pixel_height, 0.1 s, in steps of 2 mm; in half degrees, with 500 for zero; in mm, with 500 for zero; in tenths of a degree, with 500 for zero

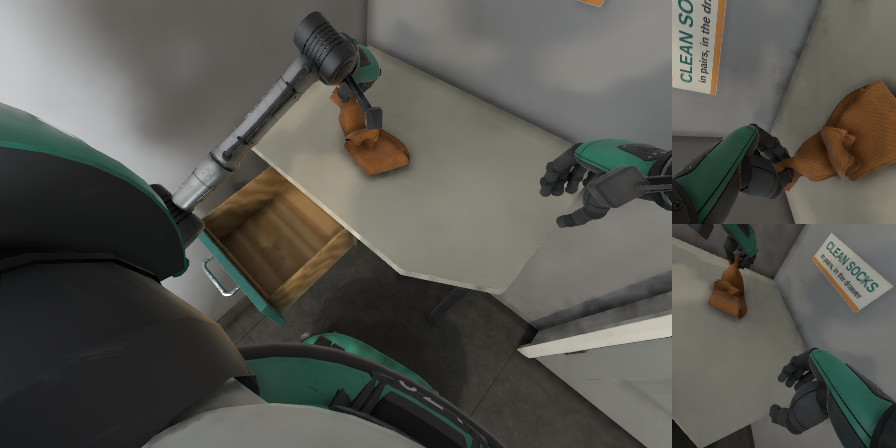R 282 363 219, 0 100 1, -1 -1 100, 33, tips 15 23 124, 21 71 125, 4 71 125, -13 72 122, -28 73 110. L -5 389 501, -33 86 40, -77 0 -64, 1, tips 17 -41 122, 21 -58 125, 5 -57 124, -12 -54 121, -27 -55 110. Base. Camera 1261, -6 88 48, 100 7 0

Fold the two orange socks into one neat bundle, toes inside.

R558203449500500500499t500500500m500500500r500499500l500500500 L354098440514500512499t500490496i500509497m500503499r500501500l500500500 B500500500
